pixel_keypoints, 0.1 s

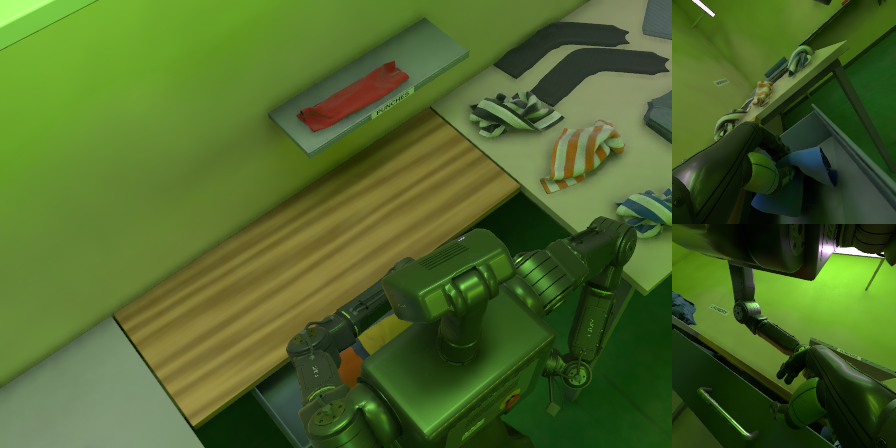R 297 278 1763, -83 7 56, -48 -60 -64, 33, tips 15 23 125, 24 71 126, 6 71 125, -10 40 66, -22 39 60. L 308 114 1904, 31 33 89, -72 69 0, 0, tips 17 -40 123, 23 -56 125, 6 -55 124, -10 -43 56, -22 -42 51. Base. Camera 2433, -5 -55 -83

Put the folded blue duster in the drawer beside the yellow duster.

R685689500639697501628677499t500500500i500500500m500500500r500500500l500500500 L613557500620581500624576500t501484493i498510497m500508496r500500500l501501501 B500500500
